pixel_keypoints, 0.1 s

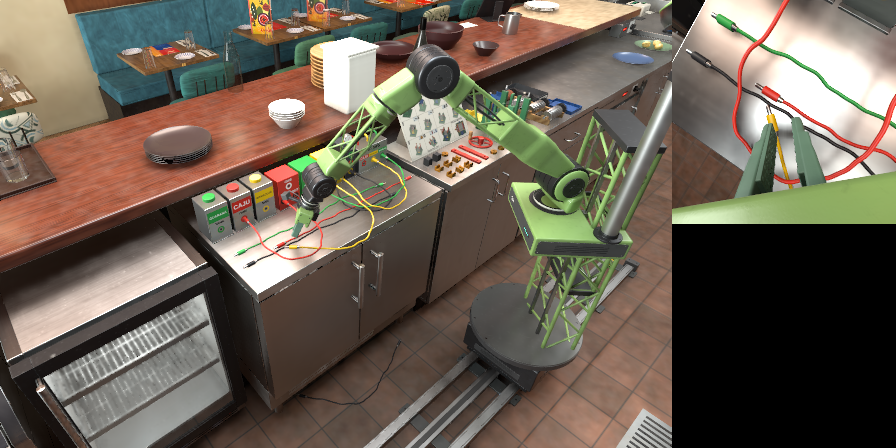R -143 34 1574, -37 71 60, 6 -62 78, 21. Base. Camera 1913, -1 -79 -61

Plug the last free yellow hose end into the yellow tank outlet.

R466480493455524491456513491 B500500500
